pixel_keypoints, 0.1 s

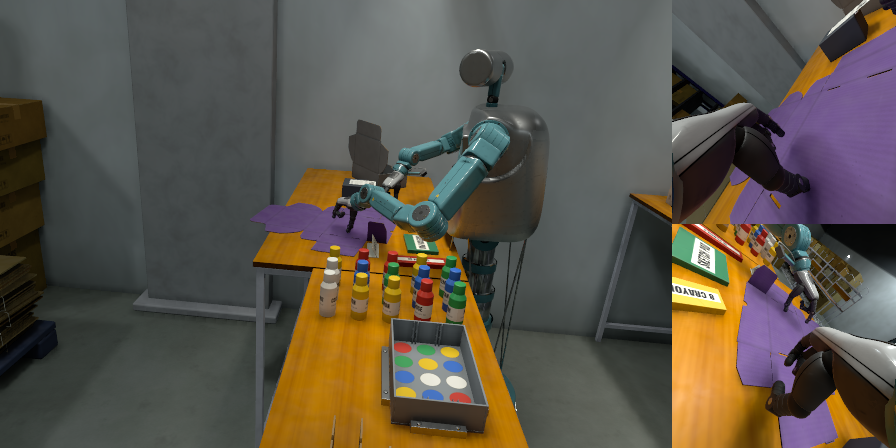R 211 -78 2048, -15 96 26, -70 8 -71, 16, tips 17 25 107, 17 69 107, 6 44 74. L 20 -6 1852, -26 79 56, 58 59 -56, 49, tips 15 -3 124, 15 -91 125, 6 -43 74. Base. Camera 658, 6 -94 -34

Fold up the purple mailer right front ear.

R555427500552470498548470502t500500500i500500500m499500500 L513460501510509500498490503t501501501m500500501
